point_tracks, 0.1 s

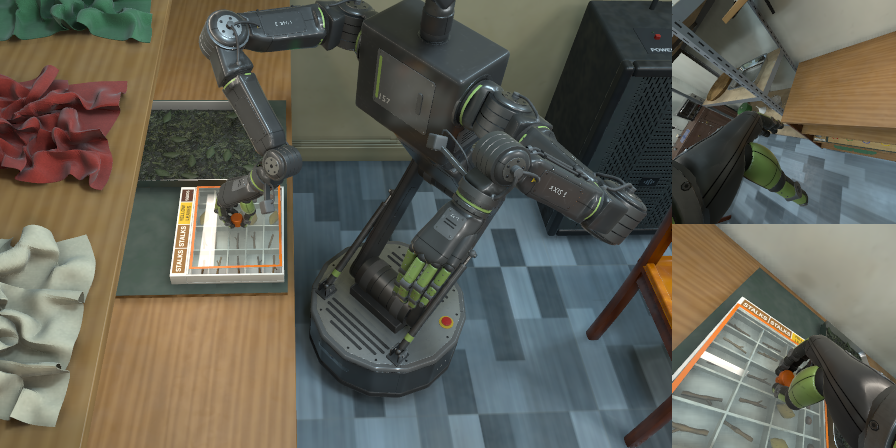R -227 -4 1503, -6 62 79, -100 -9 0, 13, tips 15 31 124, 21 57 125, 5 61 125, -13 54 121, -28 56 109. L 142 76 1050, -4 64 77, 72 -51 47, 96, tips 15 12 123, 21 -106 124, 4 -106 125, -13 -107 122, -28 -104 102. Base. Camera 1231, 5 -64 -77
0: (232.2, 186.5, 1.409)
1: (242.7, 221.8, 1.503)
2: (228.5, 220.5, 1.503)
3: (0.015, 0.031, 0.124)
4: (0.021, 0.057, 0.125)
5: (0.005, 0.061, 0.125)
6: (-0.013, 0.054, 0.121)
7: (-0.028, 0.056, 0.109)
10: (436.3, 222.4, 0.958)
11: (447.5, 251.3, 1.077)
12: (399.5, 290.7, 1.023)
13: (0.015, 0.012, 0.123)
14: (0.021, -0.106, 0.124)
15: (0.004, -0.106, 0.125)
16: (-0.013, -0.107, 0.122)
17: (-0.028, -0.104, 0.102)
base: (0.000, 0.000, 0.000)

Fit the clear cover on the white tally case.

0: (233.1, 189.8, 1.408)
1: (240.4, 223.2, 1.505)
2: (231.5, 222.2, 1.505)
3: (0.016, 0.040, 0.122)
4: (0.020, 0.051, 0.124)
5: (0.005, 0.057, 0.123)
6: (-0.013, 0.055, 0.121)
10: (436.3, 222.5, 0.958)
11: (447.6, 251.4, 1.077)
12: (399.5, 290.8, 1.023)
